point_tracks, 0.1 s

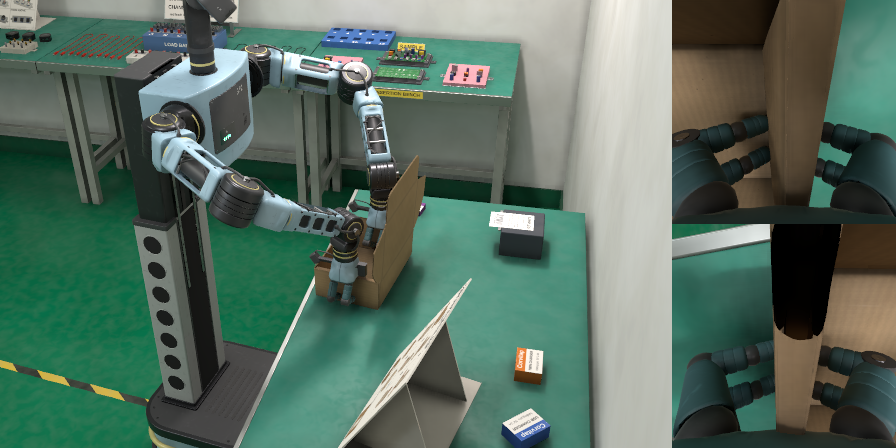R 25 191 1948, 2 85 52, 37 -49 79, 5, tips 19 -7 106, 19 14 106, -19 13 106, -19 -8 105. L 122 63 2133, 3 84 55, 40 -51 76, 20, tips 19 16 107, 19 -19 108, -19 -20 110, -19 15 105. Base. Camera 1193, -2 -85 -53
0: (344.5, 260.1, 1.885)
1: (343.5, 303.6, 1.938)
2: (347.2, 297.8, 1.958)
3: (0.019, -0.007, 0.106)
4: (0.019, 0.014, 0.106)
5: (-0.019, 0.013, 0.106)
6: (-0.019, -0.008, 0.105)
10: (380.5, 208.5, 2.067)
11: (383.0, 242.4, 2.148)
12: (377.7, 250.3, 2.118)
13: (0.019, 0.016, 0.107)
14: (0.019, -0.019, 0.108)
15: (-0.019, -0.020, 0.110)
16: (-0.019, 0.015, 0.105)
base: (0.000, 0.000, 0.000)

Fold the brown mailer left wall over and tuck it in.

0: (344.4, 265.7, 1.895)
1: (343.1, 308.5, 1.948)
2: (346.0, 303.9, 1.964)
3: (0.019, -0.006, 0.106)
4: (0.019, 0.012, 0.106)
5: (-0.019, 0.011, 0.105)
6: (-0.019, -0.005, 0.105)
10: (381.7, 208.1, 2.069)
11: (383.1, 243.6, 2.143)
12: (379.9, 248.3, 2.125)
13: (0.019, 0.015, 0.105)
14: (0.019, -0.012, 0.102)
15: (-0.019, -0.012, 0.104)
16: (-0.019, 0.012, 0.102)
